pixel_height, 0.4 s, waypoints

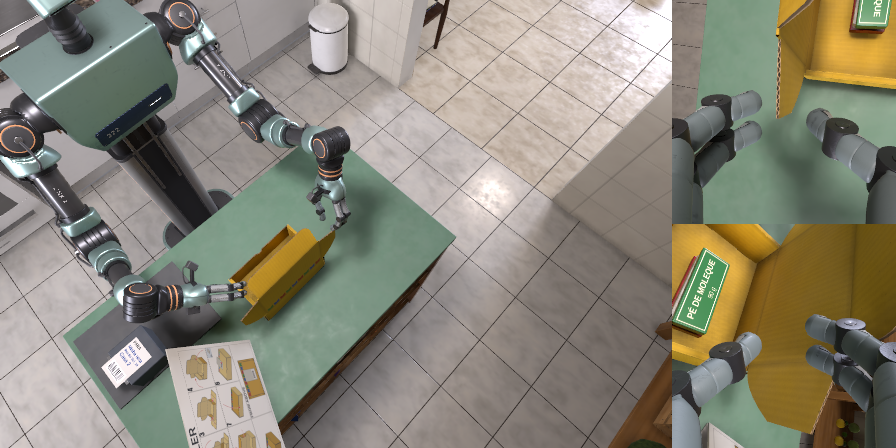R -271 1031 280, 77 57 29, 64 -71 -30, 30, tips 0 -24 146, 12 22 146, -12 23 146. L -31 1006 463, -4 91 -42, -76 25 60, 30, tips 0 24 146, 12 -23 146, -12 -23 146. Base. Camera 1251, -1 91 41, 100 1 0

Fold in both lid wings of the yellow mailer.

R235303230510533546501t500500500i500500500m500500500 L328219245500500500499t500500500i500500500m500500500 B500500500
